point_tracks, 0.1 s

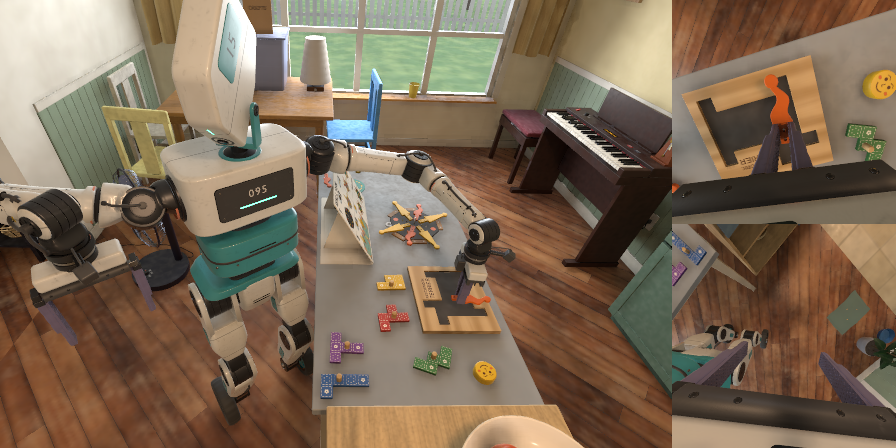R -438 187 699, -3 78 62, -81 35 -48, 128. L 383 224 1096, -2 79 62, -11 61 -78, 16. Base. Camera 917, 3 -78 -62
0: (87.2, 276.2, 0.624)
1: (151.5, 301.2, 0.734)
2: (67.7, 337.1, 0.663)
10: (469.4, 268.1, 1.022)
11: (460.3, 300.2, 1.082)
12: (458.5, 291.4, 1.110)
base: (0.000, 0.000, 0.000)

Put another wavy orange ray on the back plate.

0: (87.2, 276.2, 0.624)
1: (151.4, 301.2, 0.734)
2: (67.6, 337.1, 0.663)
10: (462.8, 253.2, 1.072)
11: (453.6, 282.8, 1.138)
12: (452.9, 278.3, 1.154)
